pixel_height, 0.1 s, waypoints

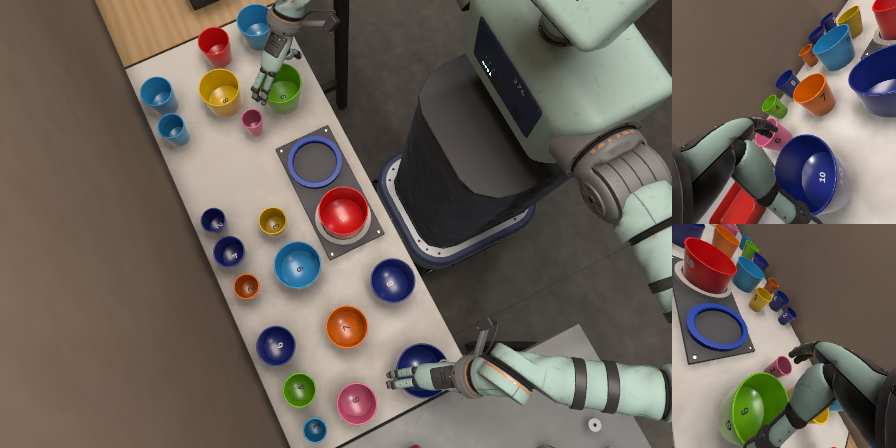R -124 939 511, 1 100 0, -59 0 -81, 81, tips 13 -21 98, 18 100 98, 4 100 99. L 147 955 -56, 0 100 0, 98 0 19, 81, tips 12 24 95, 18 -102 96, 3 -103 97. Base. Camera 1050, -1 98 22, 100 1 0

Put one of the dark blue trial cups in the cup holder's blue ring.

R278077094501502500500t500500500i500500500m500500500 L423370095500502500499t500500500i500500500m500500500 B500500500
